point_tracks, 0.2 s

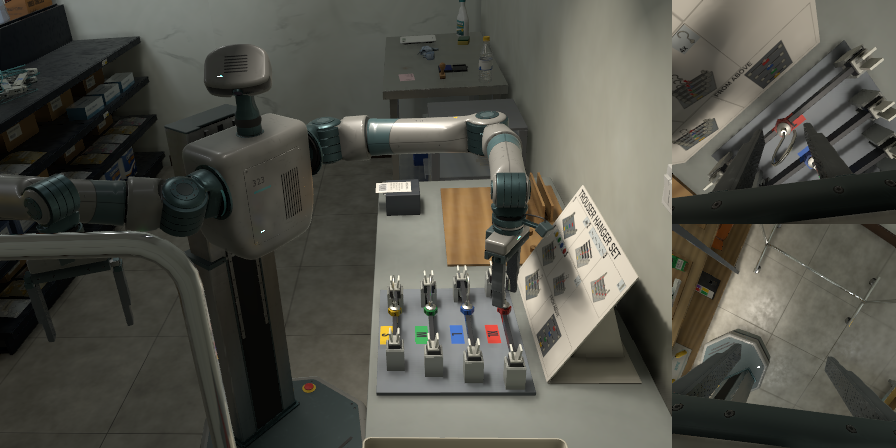R -454 187 1204, 7 88 47, -96 18 -20, 128. L 380 157 1464, 8 88 47, -60 41 -68, 60. Base. Camera 974, -8 -88 -47
0: (72.6, 269.0, 1.148)
1: (130.6, 315.6, 1.219)
2: (47.6, 332.8, 1.190)
10: (506.3, 246.7, 1.408)
11: (496.1, 301.7, 1.436)
12: (511.2, 284.3, 1.491)
base: (0.000, 0.000, 0.000)

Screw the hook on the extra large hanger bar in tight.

0: (72.8, 269.0, 1.149)
1: (130.7, 315.7, 1.219)
2: (47.7, 332.8, 1.190)
10: (506.2, 246.6, 1.408)
11: (506.9, 303.0, 1.429)
12: (500.6, 282.8, 1.499)
